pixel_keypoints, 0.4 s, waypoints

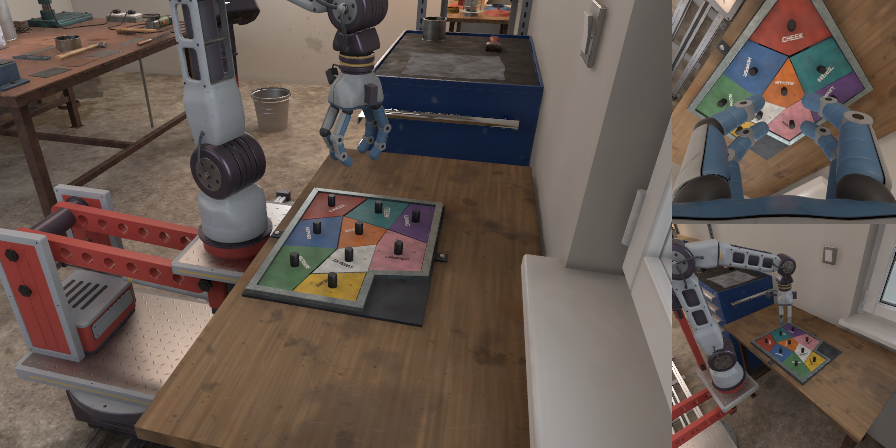R 35 -131 976, 0 86 51, 84 -27 47, 40, tips 18 -29 147, 18 28 146, -18 28 146, -18 -27 146. Base. Camera 1352, 0 -86 -50

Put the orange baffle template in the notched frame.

done
